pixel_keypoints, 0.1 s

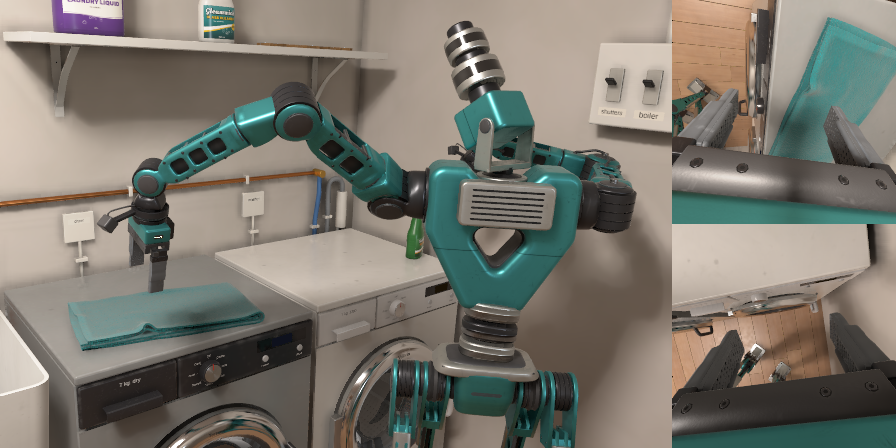R 324 -49 1726, -30 79 53, 77 -13 63, 94. L -382 97 1238, -19 88 43, -58 -46 68, 94. Camera 627, 4 -97 -26

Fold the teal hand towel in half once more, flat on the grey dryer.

done
